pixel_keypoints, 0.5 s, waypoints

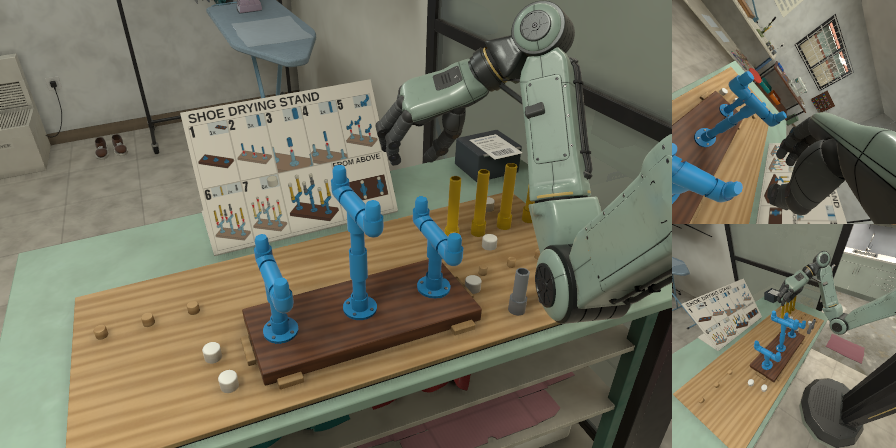R 127 -117 923, -17 59 79, -98 -4 -18, 40, tips 20 26 148, 31 86 150, 8 86 150, -13 48 79. Base. Camera 695, -6 -83 -55

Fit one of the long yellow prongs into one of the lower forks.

R628325690636417638601411657t500500500i500500500m500500500r500500500 B500500500
